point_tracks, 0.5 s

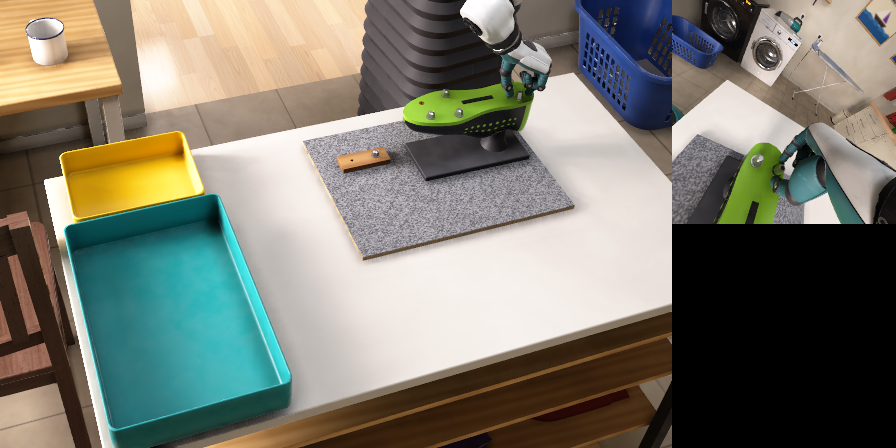R 354 -256 1798, -3 70 71, 98 -13 17, 12, tips 15 28 124, 15 66 126, 7 43 74, -10 40 66, -21 39 60. Base. Camera 2097, 4 -70 -71
0: (530.6, 36.8, 1.712)
1: (511.3, 90.3, 1.795)
2: (526.9, 88.6, 1.800)
3: (0.015, 0.028, 0.124)
4: (0.015, 0.066, 0.126)
5: (0.007, 0.043, 0.074)
6: (-0.010, 0.040, 0.066)
7: (-0.021, 0.039, 0.060)
base: (0.000, 0.000, 0.000)

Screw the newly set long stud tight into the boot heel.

0: (530.9, 37.4, 1.713)
1: (514.9, 91.1, 1.795)
2: (524.0, 89.1, 1.801)
3: (0.015, 0.036, 0.124)
4: (0.016, 0.057, 0.126)
5: (0.007, 0.044, 0.074)
6: (-0.010, 0.040, 0.065)
7: (-0.022, 0.039, 0.059)
